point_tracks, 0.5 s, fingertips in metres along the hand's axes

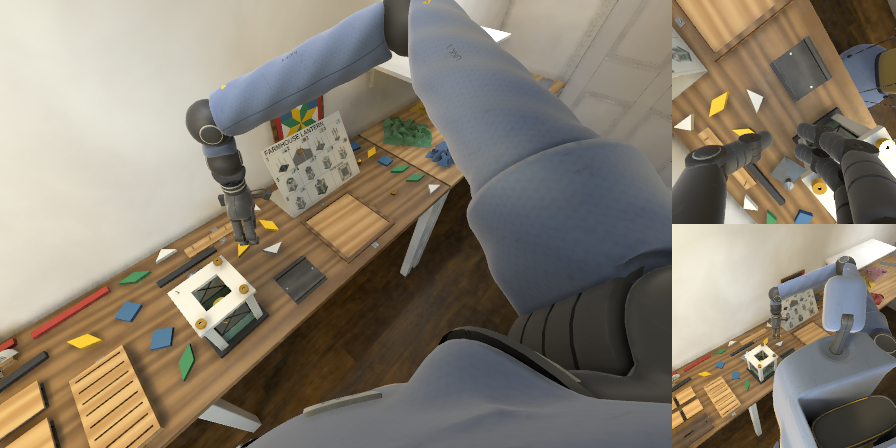R -255 22 842, 0 64 77, 11 77 -63, 29, tips 0 -27 177, 15 26 178, -15 25 178. Base. Camera 902, 0 -64 -77
0: (239.9, 202.6, 0.750)
1: (250.9, 223.9, 0.858)
2: (249.6, 236.8, 0.827)
3 thumb: (0.000, -0.027, 0.177)
4 index: (0.015, 0.026, 0.178)
5 middle: (-0.015, 0.025, 0.178)
base: (0.000, 0.000, 0.000)

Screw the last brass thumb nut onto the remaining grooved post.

0: (284.8, 187.9, 0.828)
1: (291.2, 209.2, 0.936)
2: (288.4, 220.4, 0.905)
4 index: (0.015, 0.025, 0.178)
